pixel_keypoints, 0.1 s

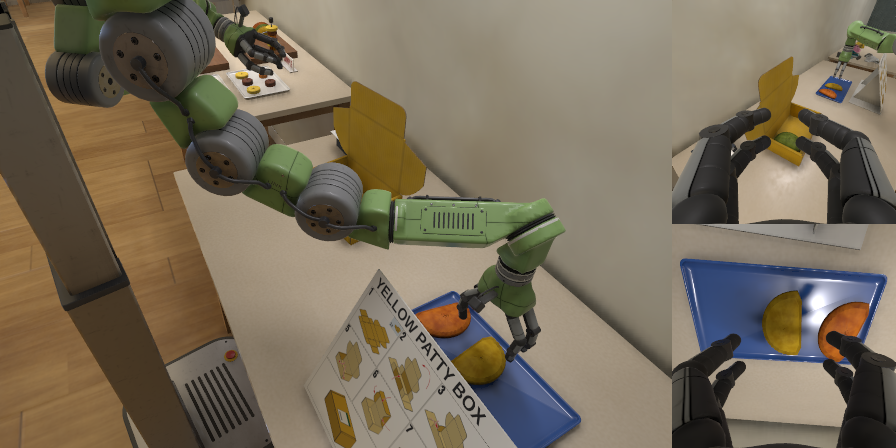R 293 196 843, 0 76 65, -56 -54 63, 95, tips 18 -56 147, 18 55 147, -18 56 147, -18 -56 147. L -163 -430 1198, 83 56 -8, -45 58 -68, 30, tips 18 23 147, 18 -23 146, -18 -23 147, -18 23 147. Base. Camera 1618, 0 -76 -65

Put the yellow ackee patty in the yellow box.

R668602514678699512629632515t500500500i500500500m500501500r500500500 L402223500t500500500i500500500m500499501r500500499 B500500500
